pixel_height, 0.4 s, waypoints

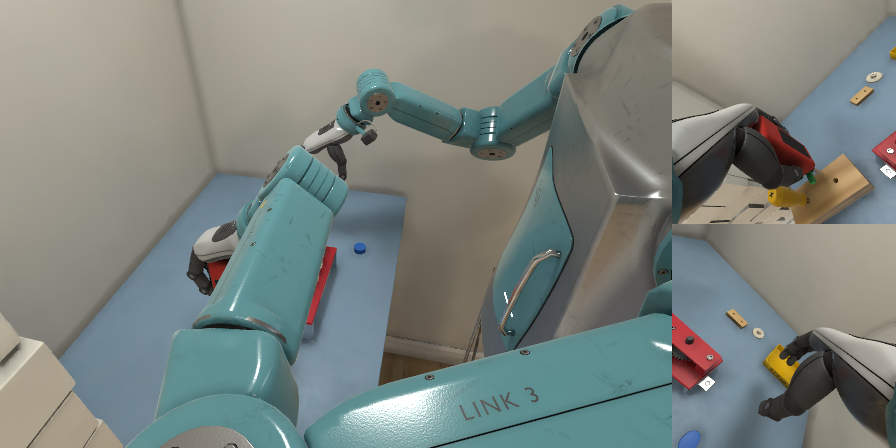R -32 482 743, 0 100 -1, -99 0 17, 69, tips 15 4 124, 24 89 125, 6 89 125. L -139 415 363, -5 100 -1, 97 4 -25, 36, tips 14 -18 124, 24 -69 125, 6 -69 125. Base. Camera 657, 0 63 77, 100 0 0

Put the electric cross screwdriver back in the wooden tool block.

R321178174500500500501t500500500i500500500m500500500 L234292234500500500486t502468491i498519494m500518492 B500500500
